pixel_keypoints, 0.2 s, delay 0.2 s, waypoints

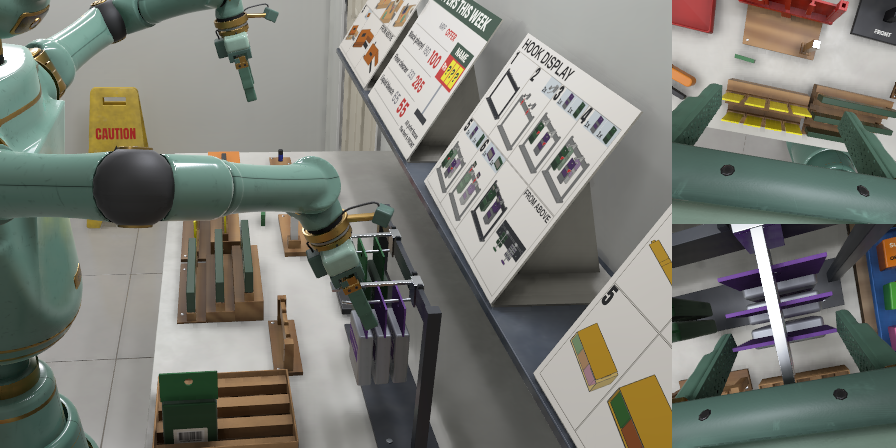R 40 118 1233, 38 81 45, 14 43 -89, 93. L -183 -290 1728, 21 87 45, 14 43 -89, 110. Base. Camera 856, 4 -90 -43

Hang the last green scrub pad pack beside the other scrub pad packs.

R493512497516579497529636496 L398213499415308500412282500
